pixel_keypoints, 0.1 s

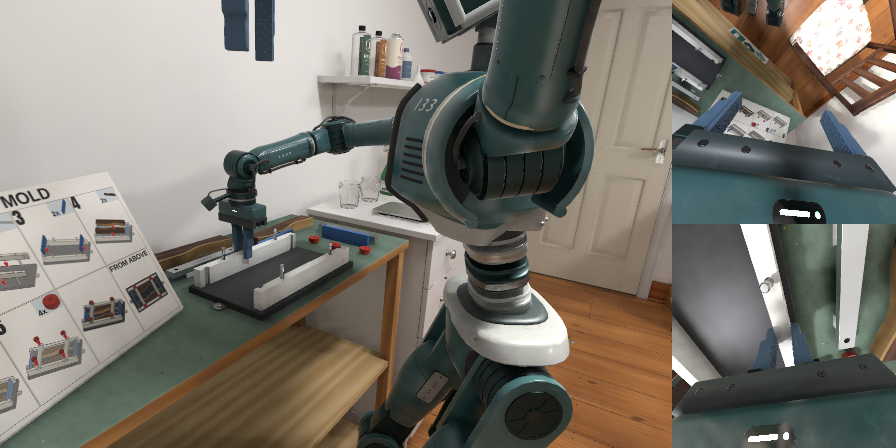R -221 67 1031, -4 96 29, -84 -19 50, 20. L -85 -183 440, -4 96 28, -4 28 -96, 110. Base. Camera 1262, 4 -96 -28

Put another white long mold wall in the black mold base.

R406466500410541505404538495 L414090499 B500500500
